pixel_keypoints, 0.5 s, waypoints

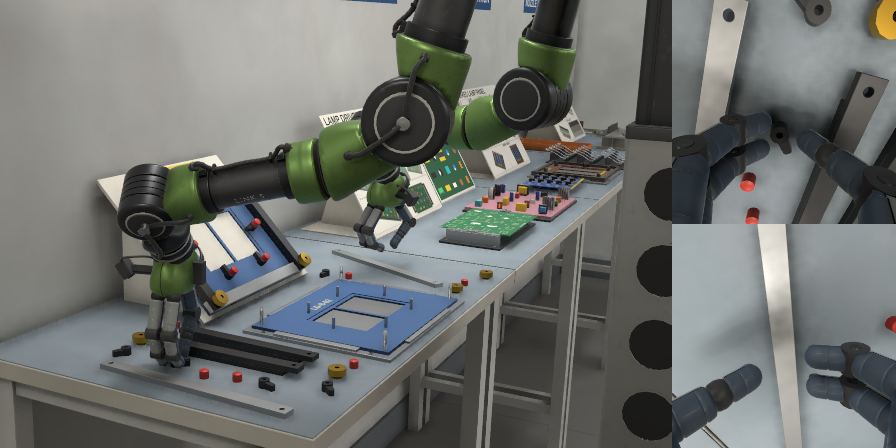R 95 49 1767, -4 98 21, -77 10 -63, 29, tips 0 -24 130, 12 22 130, -12 22 130. L -220 176 1256, -3 97 22, 29 -21 94, 19, tips 0 19 145, 12 -18 147, -12 -18 147. Base. Camera 468, 3 -98 -22

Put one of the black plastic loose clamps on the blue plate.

R551446500558534501537539499t500500500i500501500m500501500 L340566500345685497336696504t500496501i500505500m500505500 B500500500
